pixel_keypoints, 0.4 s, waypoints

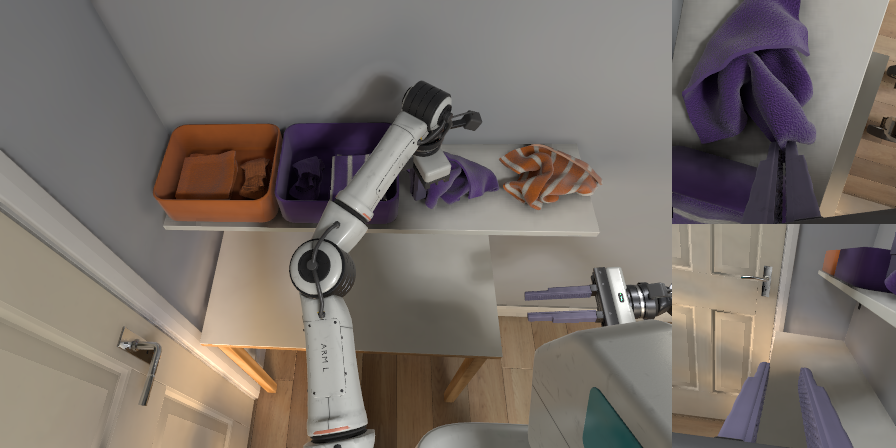R 392 164 907, -94 11 31, 7 -86 50, 32. L 169 -67 935, 11 45 89, 35 82 -46, 5. Base. Camera 1923, -8 -51 -86

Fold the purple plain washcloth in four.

R761616500 L581391431585444445581423445 B500500500
